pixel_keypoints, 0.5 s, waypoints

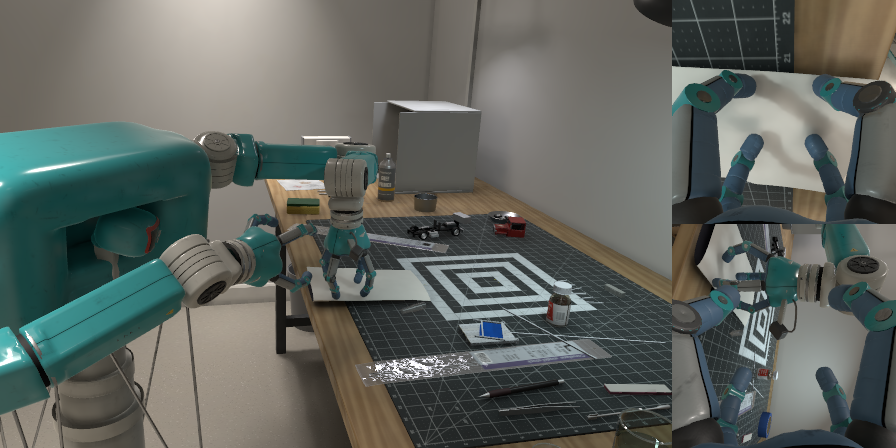R -74 40 869, 46 -8 88, 71 -56 -42, 85, tips 0 -49 124, 49 0 123, 0 49 123, -50 0 123. L 22 117 1066, 2 93 37, -58 31 -76, 57, tips 0 37 124, 36 0 125, 0 -34 123, -34 0 123. Camera 1228, 3 -95 -31

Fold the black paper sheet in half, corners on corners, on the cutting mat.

R406552500429564501476507499i500500499m500500499r500500500 L499505497489602500510580496t500498500i499500498m500499500r500500500
